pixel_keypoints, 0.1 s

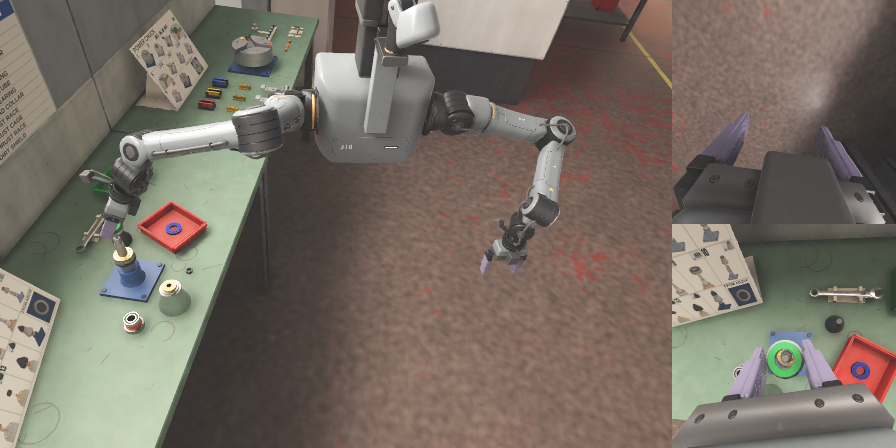R -597 3 1180, -54 61 58, -9 -73 68, 50. L 536 148 1474, -8 69 72, -99 1 -12, 94. Base. Camera 2043, 8 -69 -72

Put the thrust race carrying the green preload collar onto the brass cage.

R288460503272515506278490500 L673530500 B500500500
